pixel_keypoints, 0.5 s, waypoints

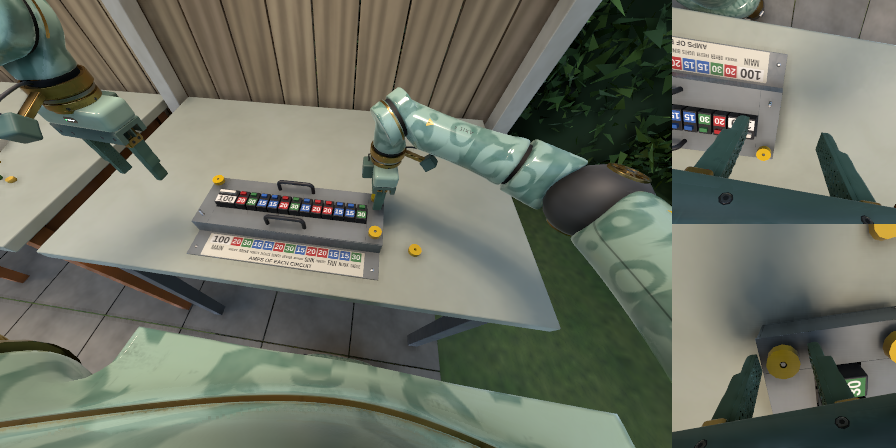R 103 -68 562, 0 55 84, -7 83 -55, 46. L -353 -100 403, 0 56 83, -97 -19 12, 66. Base. Head 9 56. Camera 491, 0 -55 -83

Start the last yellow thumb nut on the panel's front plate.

R551388452541433466543467456 L259321505 B500500500 E499500
